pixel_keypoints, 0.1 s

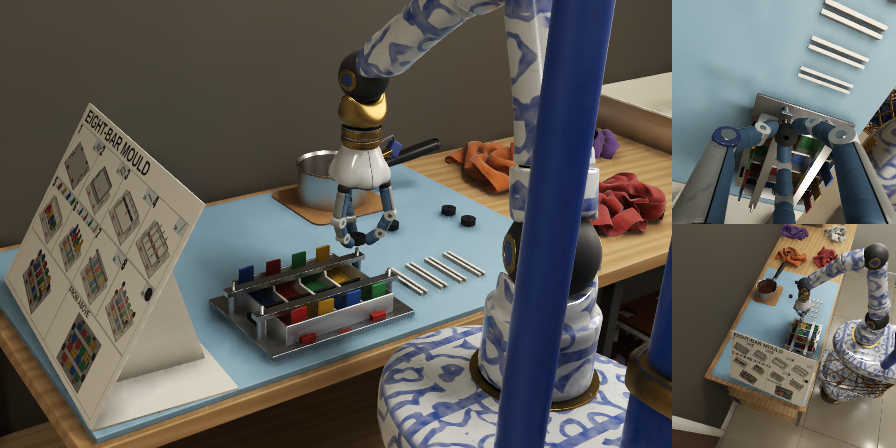R 32 17 1440, -3 90 43, 39 40 -83, 20, tips 0 -16 146, 17 9 146, -17 10 146. Base. Camera 701, 4 -91 -41

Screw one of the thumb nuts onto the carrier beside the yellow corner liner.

R525406504518510499525520508t500509496i488494494m513493493 B500500500
